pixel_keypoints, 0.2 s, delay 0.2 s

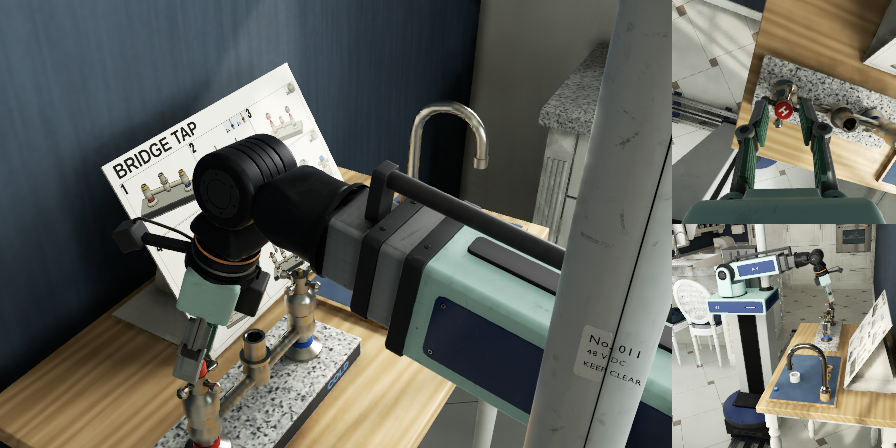R -147 135 773, -31 76 57, 18 -54 82, 33. Camera 724, 0 -83 -55

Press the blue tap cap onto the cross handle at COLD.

R433491532397639532415595530
